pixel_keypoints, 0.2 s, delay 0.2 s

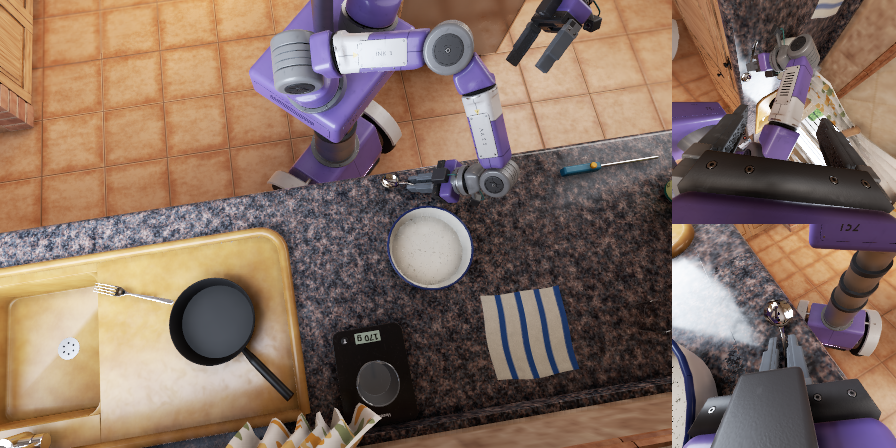R 202 -103 1084, -72 0 69, 23 -94 24, 13. L 394 -333 858, -51 80 31, 19 46 -87, 94. Camera 1047, -1 -24 -97

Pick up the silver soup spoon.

R620432489576442491578431489 L730172500
